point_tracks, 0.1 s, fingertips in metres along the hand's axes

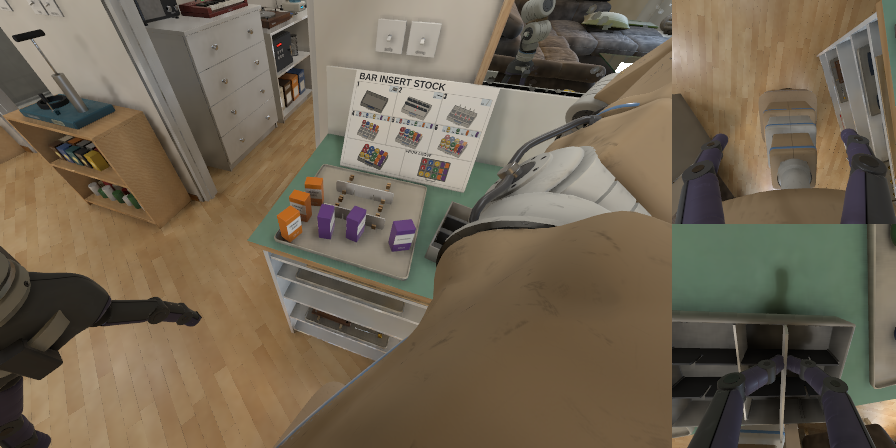R 459 19 637, 0 74 67, 84 36 -40, 0, tips 0 -5 145, 0 7 146. L -217 150 268, 0 67 74, 64 -57 51, 126, tips 0 75 146, 0 -74 147. Base. Head -50 48. Camera 565, 0 -67 -75
0: (553.2, 189.6, 0.557)
1: (521.1, 229.3, 0.641)
2: (530.5, 232.4, 0.633)
3 thumb: (0.000, -0.005, 0.145)
4 index: (0.000, 0.007, 0.146)
10: (13.6, 326.0, 0.179)
11: (187.6, 316.9, 0.306)
12: (32.0, 442.8, 0.231)
13 thumb: (0.000, 0.075, 0.146)
14 index: (0.000, -0.074, 0.147)
base: (0.000, 0.000, 0.000)
head: (-0.872, 0.838)

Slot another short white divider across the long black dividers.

0: (552.1, 190.6, 0.560)
1: (520.3, 230.0, 0.644)
2: (529.7, 233.1, 0.636)
3 thumb: (0.000, 0.022, 0.127)
4 index: (0.000, -0.033, 0.115)
10: (13.9, 325.8, 0.179)
11: (187.7, 316.7, 0.306)
12: (32.2, 442.5, 0.231)
base: (0.000, 0.000, 0.001)
